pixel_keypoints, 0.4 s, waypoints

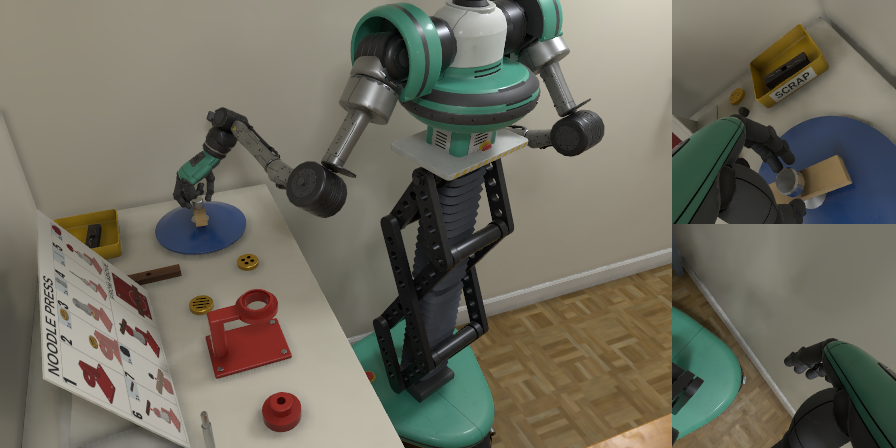R 346 -94 1672, 26 93 27, -59 -7 80, 96, tips 15 -12 123, 21 106 124, 4 106 125, -13 107 122, -28 104 102. L -344 -62 1354, 0 81 59, 89 -27 36, 35, tips 15 -22 124, 24 -72 126, 6 -72 126, -10 -40 66, -22 -39 59. Base. Camera 1711, 1 -81 -58

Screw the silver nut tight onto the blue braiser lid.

R602397500 L355400502370461498355466503t501483497i499511498m500511497r500499498l501500498 B500500500
